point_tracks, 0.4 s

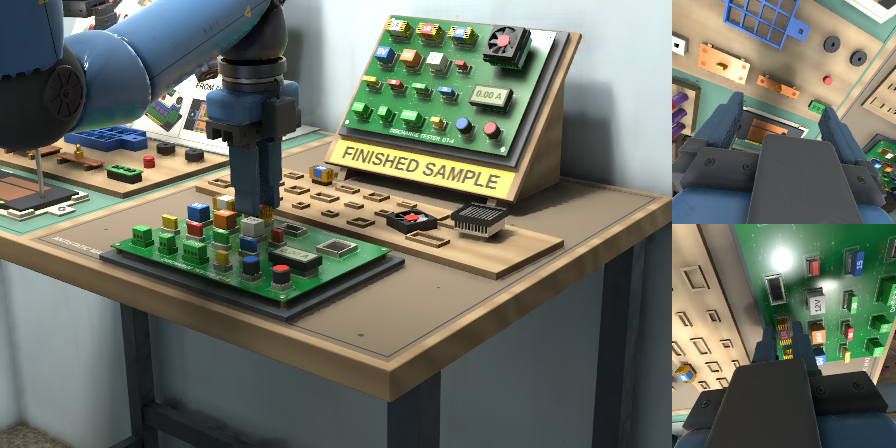R -84 -27 1146, 1 94 33, -63 27 -73, 21. L -332 -200 1382, 7 92 39, 90 11 -43, 94. Base. Camera 1217, -2 -94 -33
0: (252.1, 88.0, 1.106)
1: (269.3, 193.5, 1.161)
2: (243.1, 203.1, 1.131)
10: (61.9, -25.6, 1.335)
11: (113.4, 70.4, 1.357)
12: (43.4, 65.8, 1.406)
base: (0.000, 0.000, 0.000)

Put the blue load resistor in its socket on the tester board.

0: (265.5, 70.5, 1.133)
1: (281.7, 174.8, 1.187)
2: (256.0, 183.3, 1.158)
10: (61.8, -25.6, 1.335)
11: (113.3, 70.4, 1.357)
12: (43.3, 65.8, 1.406)
